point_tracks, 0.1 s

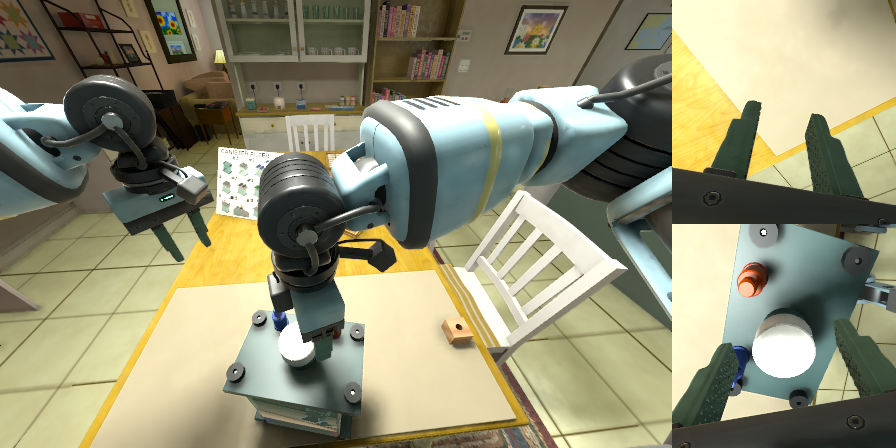R -32 144 326, 0 78 63, 35 59 -73, 74. L -248 38 383, 0 78 62, -64 48 -60, 35. Base. Camera 618, 0 -78 -62
0: (306.9, 268.5, 0.250)
1: (305.2, 295.4, 0.360)
2: (323.2, 355.0, 0.292)
10: (154.8, 182.2, 0.308)
11: (172.4, 254.1, 0.366)
12: (205.9, 236.7, 0.399)
base: (0.000, 0.000, 0.000)

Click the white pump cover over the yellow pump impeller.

0: (364.9, 252.6, 0.242)
1: (345.3, 285.3, 0.352)
2: (373.5, 344.1, 0.283)
10: (155.4, 182.0, 0.307)
11: (172.8, 254.0, 0.366)
12: (206.3, 236.7, 0.399)
